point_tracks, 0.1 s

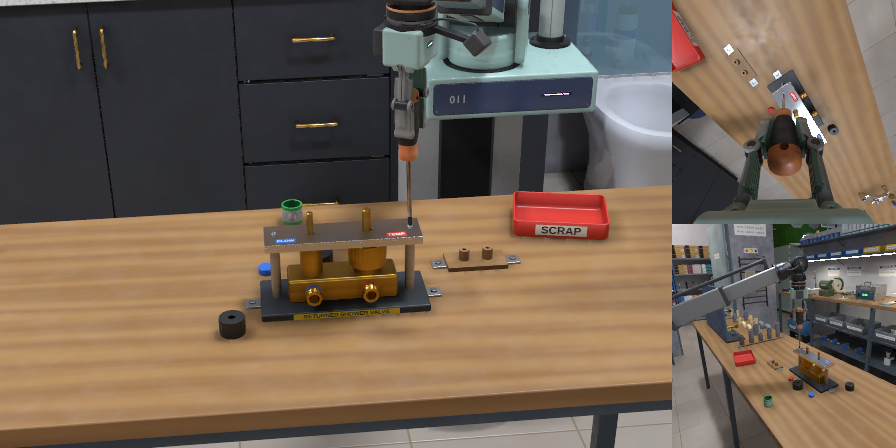R 100 -137 1405, 3 89 45, -43 42 -80, 30. Base. Camera 798, -2 -89 -46
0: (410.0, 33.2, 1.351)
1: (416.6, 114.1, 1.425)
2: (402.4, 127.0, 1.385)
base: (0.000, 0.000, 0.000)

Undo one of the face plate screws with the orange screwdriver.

0: (410.5, 35.2, 1.349)
1: (405.6, 116.6, 1.423)
2: (413.6, 127.8, 1.387)
